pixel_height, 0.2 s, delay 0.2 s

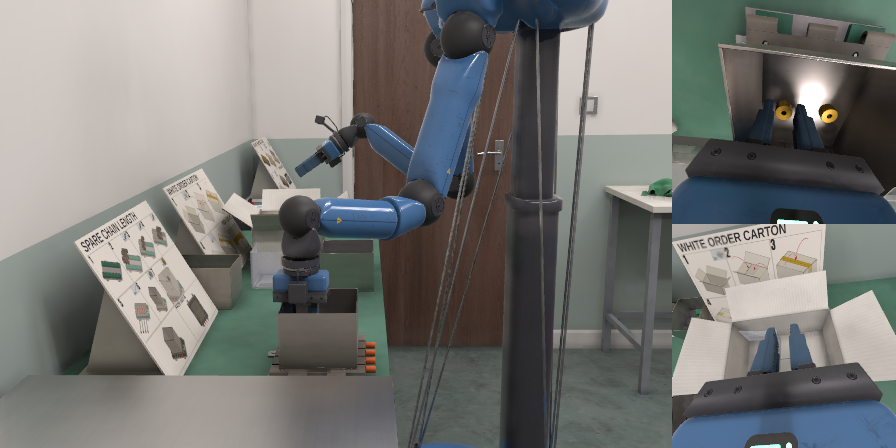R -106 245 2042, -82 57 -6, -7 0 100, 19. L -67 450 1212, 0 100 0, 99 0 -12, 29. Base. Camera 512, 0 19 98, 100 1 0

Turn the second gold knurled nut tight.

R300170266500500500500 L301337061500401500500 B500500500
